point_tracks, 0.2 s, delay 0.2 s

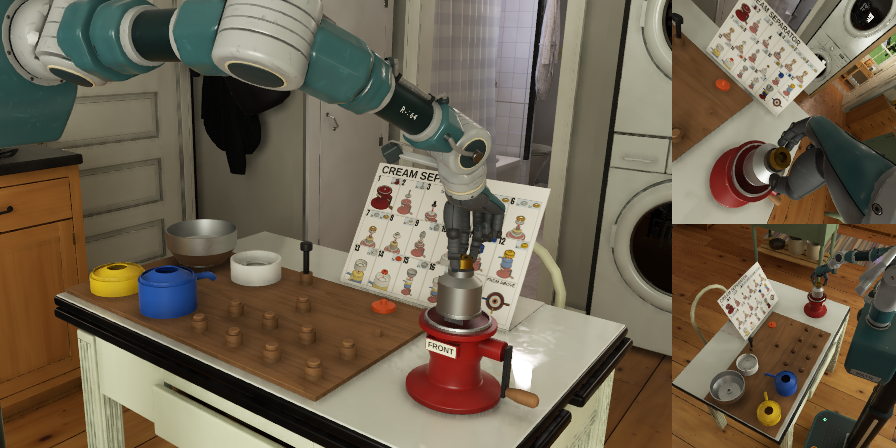R 194 52 1036, -1 96 27, 49 -23 84, 42, tips 15 18 124, 24 75 125, 7 75 126, -10 40 66, -21 39 60. Camera 1329, 2 -96 -27
0: (466.0, 180.5, 1.004)
1: (453.9, 262.1, 1.010)
2: (467.2, 251.3, 1.063)
3: (0.015, 0.018, 0.124)
4: (0.024, 0.075, 0.125)
5: (0.007, 0.075, 0.126)
6: (-0.010, 0.040, 0.066)
7: (-0.021, 0.039, 0.060)

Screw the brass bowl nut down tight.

0: (466.0, 179.8, 1.005)
1: (460.4, 262.2, 1.008)
2: (460.8, 249.6, 1.067)
3: (0.015, 0.017, 0.124)
6: (-0.010, 0.040, 0.065)
